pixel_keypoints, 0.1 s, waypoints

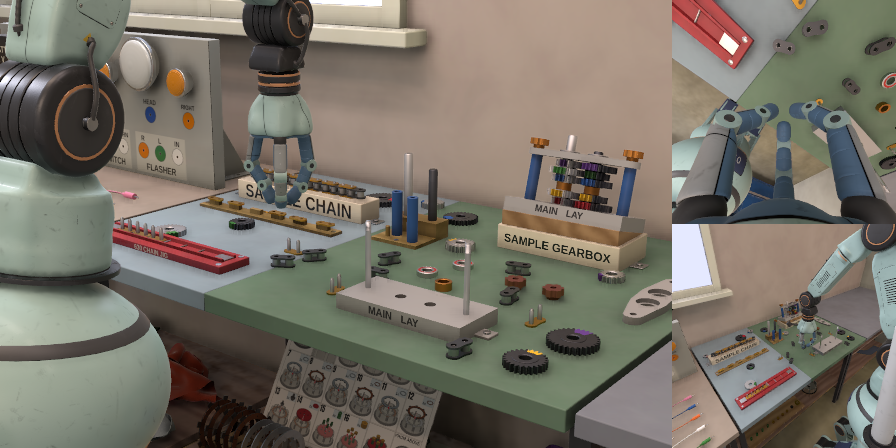R -79 -41 1404, 0 96 29, 89 13 -44, 16, tips 0 -16 146, 14 8 147, -14 8 146. Base. Camera 480, -1 -96 -28

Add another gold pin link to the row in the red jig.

R484351474474473477497479471t500500500i500500500m500500500 B500500500
